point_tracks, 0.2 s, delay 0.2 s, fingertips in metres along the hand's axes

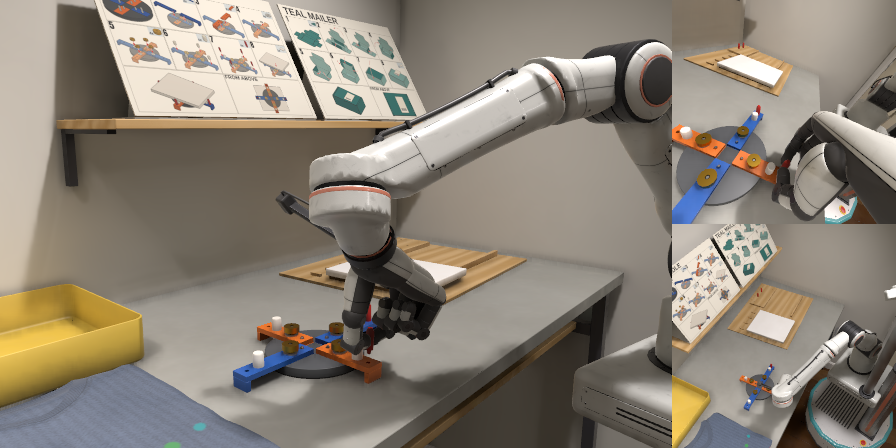R 48 178 785, -18 92 35, 71 -13 70, 0, tips 24 52 154, 26 79 157, 9 64 89, -15 61 80, -31 59 73. Base. Camera 358, 0 -98 -18
0: (386.5, 272.6, 0.743)
1: (364.1, 349.0, 0.778)
2: (373.4, 345.0, 0.792)
3 thumb: (0.024, 0.052, 0.154)
4 index: (0.026, 0.079, 0.157)
5 middle: (0.009, 0.064, 0.089)
6 ring: (-0.015, 0.061, 0.080)
7 little: (-0.031, 0.059, 0.073)
base: (0.000, 0.000, 0.000)

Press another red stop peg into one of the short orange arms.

0: (386.2, 276.7, 0.744)
1: (363.9, 352.8, 0.779)
2: (373.1, 348.7, 0.793)
3 thumb: (0.028, 0.077, 0.141)
4 index: (0.031, 0.056, 0.142)
6 ring: (-0.015, 0.062, 0.079)
7 little: (-0.030, 0.058, 0.073)
